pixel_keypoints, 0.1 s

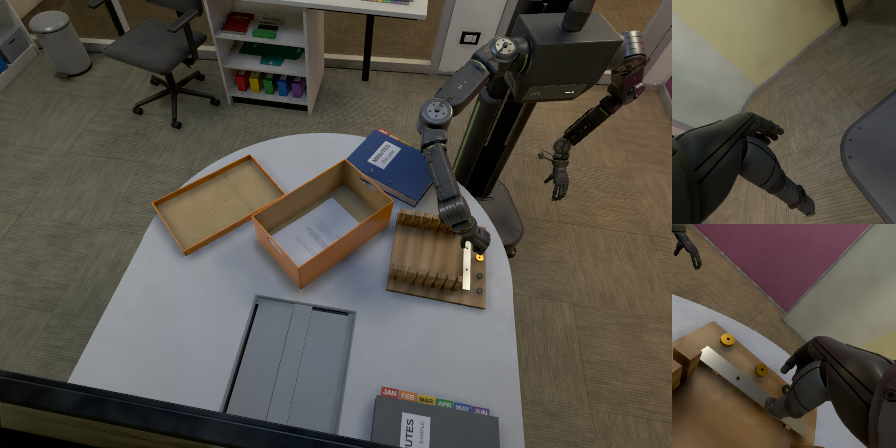R 415 71 1263, -1 57 82, 98 17 -10, 23, tips 12 14 105, 12 64 105, 5 36 62, -9 34 56, -18 32 51. L 949 -150 1841, -2 57 82, -9 -82 57, 81, tips 13 10 103, 18 -89 104, 3 -90 105, -11 -90 102, -24 -88 86. Base. Camera 1914, 1 -57 -82

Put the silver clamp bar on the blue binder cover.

R646505512628535511640539512t500500500i500499500m500500500r500500500l500500501 L724421500707435500716461500 B500500500
